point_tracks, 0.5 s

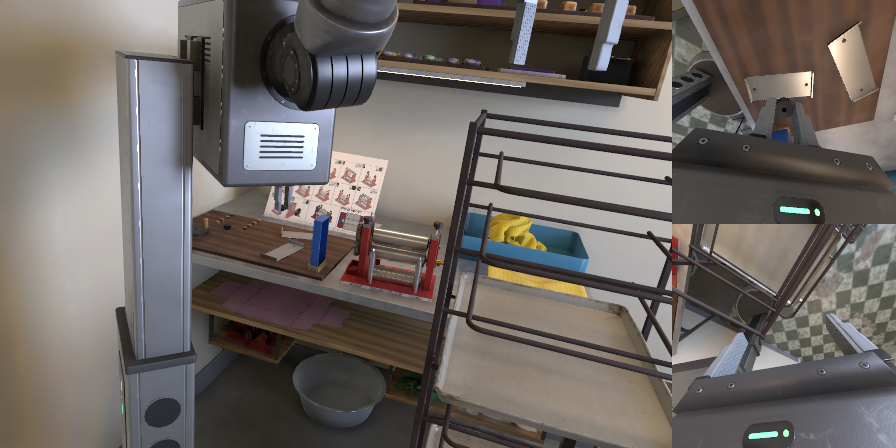R 268 -204 603, -10 94 32, 45 33 -83, 110. L -163 -56 1511, -10 94 32, 73 -15 67, 24. Base. Camera 1423, 10 -94 -32
0: (580.0, -54.1, 0.565)
1: (514.7, 53.7, 0.657)
2: (602.5, 58.7, 0.549)
10: (284.1, 166.2, 1.473)
11: (287.3, 203.7, 1.526)
12: (275.8, 205.5, 1.496)
base: (0.000, 0.000, 0.000)

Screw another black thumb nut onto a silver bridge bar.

0: (580.4, -54.0, 0.565)
1: (515.0, 53.8, 0.657)
2: (602.8, 58.9, 0.549)
10: (323.8, 154.7, 1.439)
11: (321.8, 193.6, 1.486)
12: (318.7, 194.9, 1.469)
